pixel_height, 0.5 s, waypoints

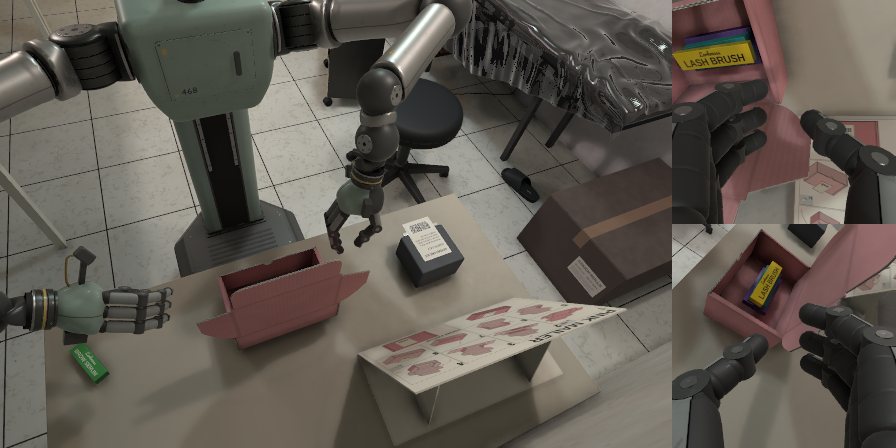R -259 671 299, 79 51 34, 60 -54 -58, 24, tips 0 -22 145, 23 20 147, 0 20 147, -23 20 147. L 79 710 467, -12 95 -28, 98 16 10, 26, tips 0 22 145, 23 -21 147, 0 -21 146, -23 -21 147. Base. Camera 898, 6 81 58, 100 -7 0

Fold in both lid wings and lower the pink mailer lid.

R187306250565521487499t500500500i500501500m500500500r500500500 L360242215472561502500t500500500i500500500m500500500r500500500 B500500500
